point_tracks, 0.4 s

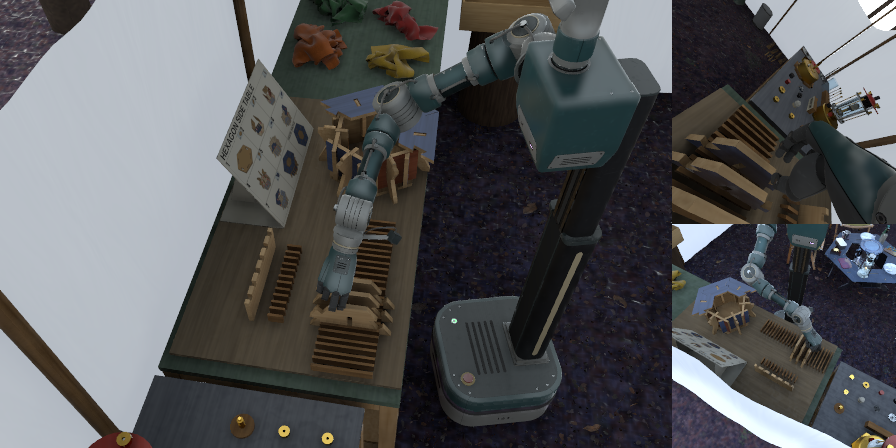R 4 175 1454, -16 59 79, -18 77 -61, 22, tips 15 29 125, 24 65 126, 6 65 125, -10 40 66, -22 39 60. Base. Camera 2191, -4 -63 -78
0: (345.6, 270.1, 1.360)
1: (338.2, 289.8, 1.467)
2: (335.0, 304.7, 1.442)
3: (0.015, 0.029, 0.125)
4: (0.024, 0.065, 0.126)
5: (0.006, 0.065, 0.125)
6: (-0.010, 0.040, 0.066)
7: (-0.022, 0.039, 0.060)
base: (0.000, 0.000, 0.000)

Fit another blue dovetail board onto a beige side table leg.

0: (345.5, 272.9, 1.368)
1: (337.9, 292.3, 1.475)
2: (334.8, 306.9, 1.450)
3: (0.015, 0.029, 0.124)
7: (-0.021, 0.039, 0.060)
